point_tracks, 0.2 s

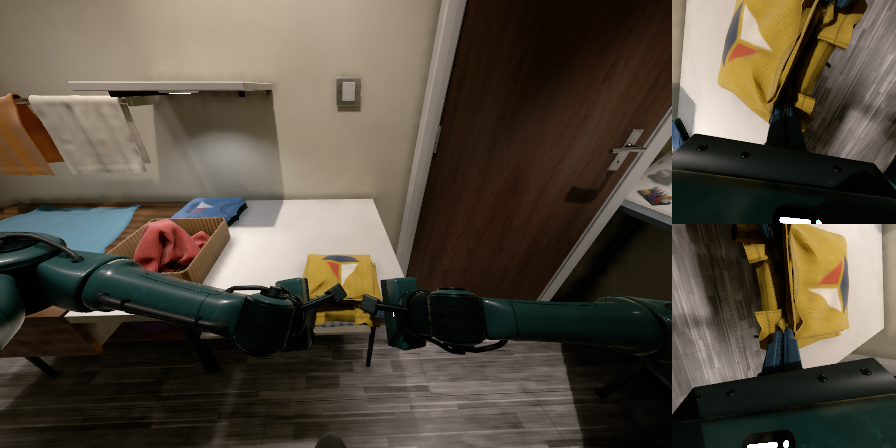R 82 180 478, -35 29 89, -7 -96 28, 3. L -56 179 480, 15 27 95, 15 94 -29, 2. Base. Head -1 31. Camera 427, 0 -85 -52
0: (409.9, 310.9, 0.371)
1: (374.1, 313.2, 0.475)
2: (372.9, 301.8, 0.481)
10: (289.3, 312.9, 0.366)
11: (309.4, 312.0, 0.477)
12: (308.2, 301.1, 0.483)
base: (0.000, 0.000, 0.000)
head: (-0.020, 0.548)

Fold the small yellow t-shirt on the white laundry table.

0: (410.5, 310.7, 0.368)
1: (374.4, 312.6, 0.472)
2: (373.2, 302.1, 0.478)
10: (288.9, 312.8, 0.362)
11: (309.2, 311.4, 0.474)
12: (308.0, 301.5, 0.479)
